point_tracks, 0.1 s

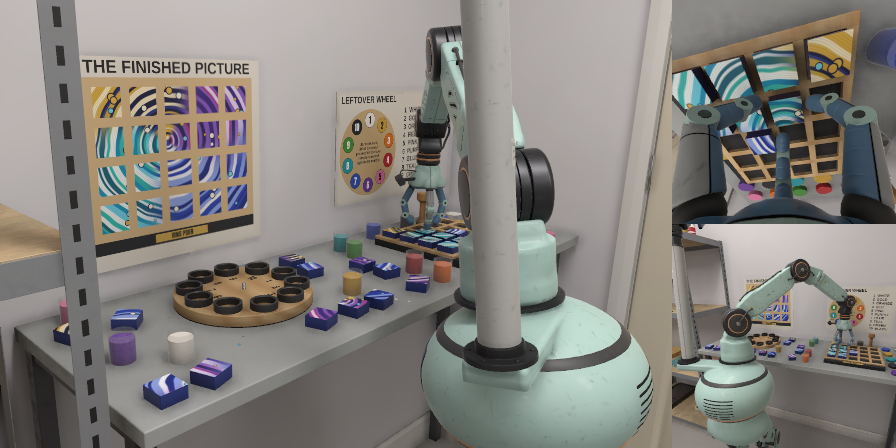R 230 -7 1555, -2 97 24, -5 -24 97, 57, tips 0 -37 146, 32 18 146, -32 17 146. Base. Camera 1297, 2 -97 -25
0: (426.4, 174.4, 1.526)
1: (426.5, 223.7, 1.518)
2: (420.8, 216.7, 1.592)
3: (0.000, -0.037, 0.146)
4: (0.032, 0.018, 0.146)
5: (-0.032, 0.017, 0.146)
base: (0.000, 0.000, 0.000)

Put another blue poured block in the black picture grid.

0: (417.2, 173.2, 1.499)
1: (419.1, 223.5, 1.490)
2: (410.2, 216.0, 1.567)
4: (0.032, 0.019, 0.146)
5: (-0.034, 0.018, 0.146)
